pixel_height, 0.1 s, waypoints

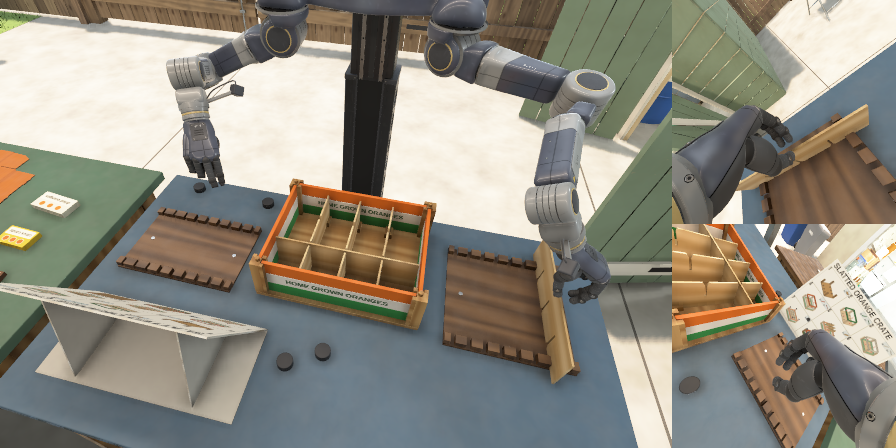R -280 576 694, 0 100 0, 27 0 -96, 17, tips 15 31 124, 23 63 125, 7 63 125, -10 40 66, -21 39 59. L 470 628 404, -1 100 1, -97 -1 25, 13, tips 15 -33 124, 23 -61 125, 6 -61 125, -9 -40 66, -21 -39 59. Base. Camera 749, 1 73 69, 100 -1 0

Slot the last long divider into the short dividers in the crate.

R216176173499500499499t500499500i501499500m501501500r500500499l500500500 L567294117500500499500t500500500i500502500m500501500r500500499l500500501 B499500500
